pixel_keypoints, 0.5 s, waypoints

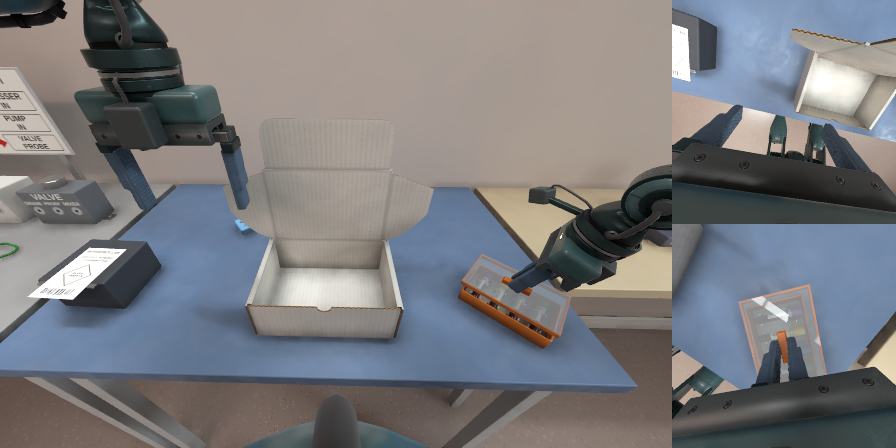R 321 101 424, -22 63 75, 71 -42 56, 11. L -178 -33 302, 0 80 61, 100 0 0, 110. Base. Head 0 37. Camera 1251, 0 -80 -60

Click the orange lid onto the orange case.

R746537506677599508682586501 L313297499 B500500500
